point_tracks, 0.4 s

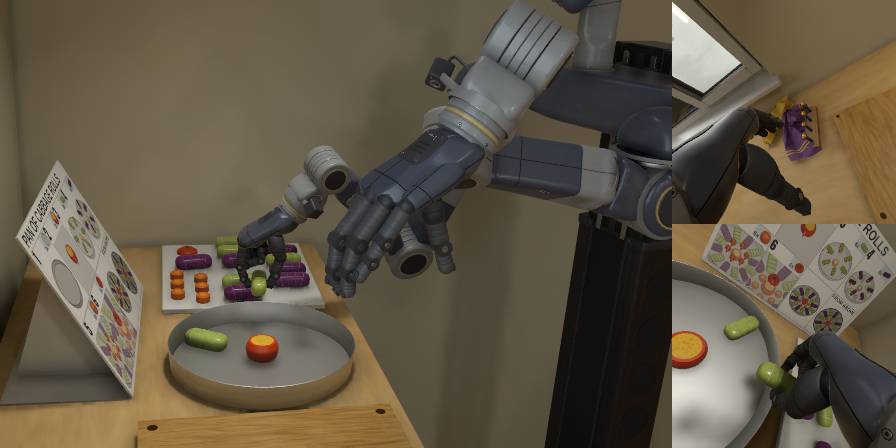R -138 103 1484, -5 94 33, -99 -2 -10, 12, tips 15 28 124, 15 66 125, 7 45 63, -10 42 56, -22 41 51. L 54 42 779, -5 95 32, 91 -9 41, 96, tips 15 12 123, 21 -106 124, 4 -106 125, -13 -107 122, -28 -104 102. Base. Camera 675, 5 -95 -32
0: (259.7, 217.3, 1.444)
1: (266.9, 280.5, 1.486)
2: (249.1, 280.2, 1.483)
3: (0.015, 0.028, 0.124)
4: (0.015, 0.066, 0.125)
5: (0.007, 0.045, 0.063)
6: (-0.010, 0.042, 0.056)
7: (-0.022, 0.041, 0.051)
10: (401.8, 143.8, 0.741)
11: (444.3, 261.2, 0.803)
12: (336.1, 275.0, 0.756)
13: (0.015, 0.012, 0.123)
14: (0.021, -0.106, 0.124)
15: (0.004, -0.106, 0.125)
16: (-0.013, -0.107, 0.122)
17: (-0.028, -0.104, 0.102)
base: (0.000, 0.000, 0.000)

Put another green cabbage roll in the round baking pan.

0: (257.5, 248.2, 1.436)
1: (261.5, 310.9, 1.477)
2: (250.3, 311.1, 1.473)
3: (0.016, 0.037, 0.122)
4: (0.016, 0.056, 0.123)
6: (-0.011, 0.042, 0.056)
7: (-0.021, 0.041, 0.051)
10: (401.8, 143.9, 0.741)
11: (444.3, 261.3, 0.803)
12: (336.2, 275.1, 0.756)
